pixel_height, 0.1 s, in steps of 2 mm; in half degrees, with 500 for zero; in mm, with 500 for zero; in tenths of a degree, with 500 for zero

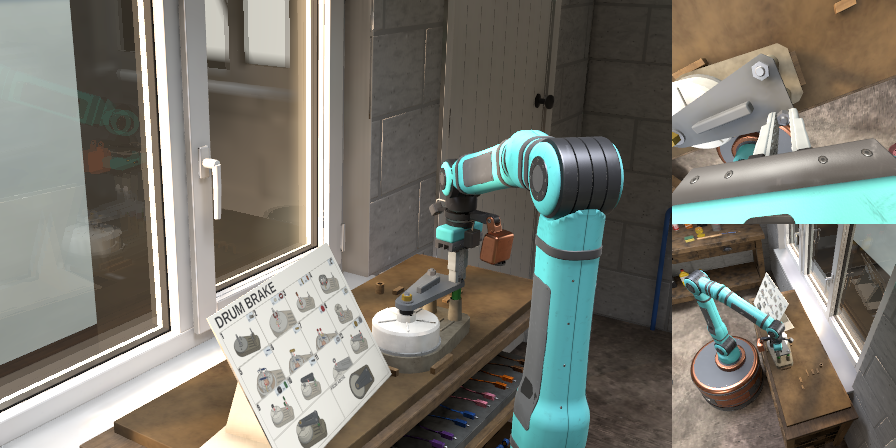R 275 694 1779, 0 100 0, 70 0 71, 16. Base. Camera 1564, 0 31 95, 100 -1 0

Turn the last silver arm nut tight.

R456274435500501500484 B500500500
